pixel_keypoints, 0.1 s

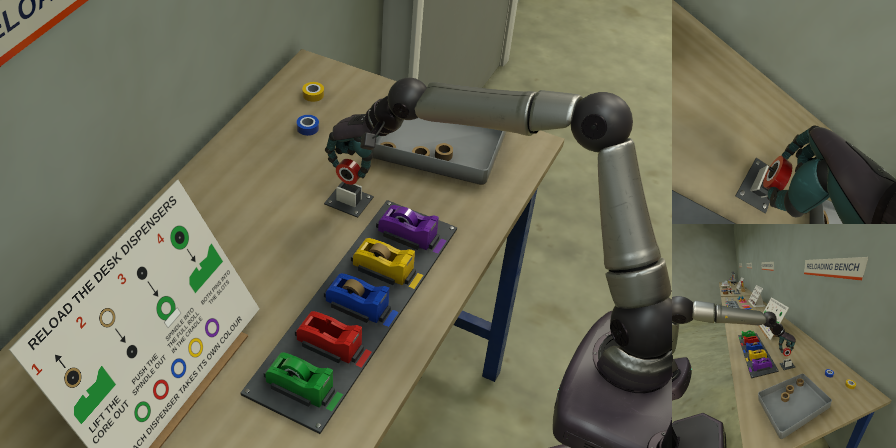R 25 -114 1975, 0 70 72, -87 -36 34, 27, tips 15 18 124, 15 75 125, 7 45 63, -10 41 57, -22 41 52. Base. Camera 1440, 0 -70 -72

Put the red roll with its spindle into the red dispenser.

R508358470515433473501425471t501511498i501488498m500500500r499500500l500500500
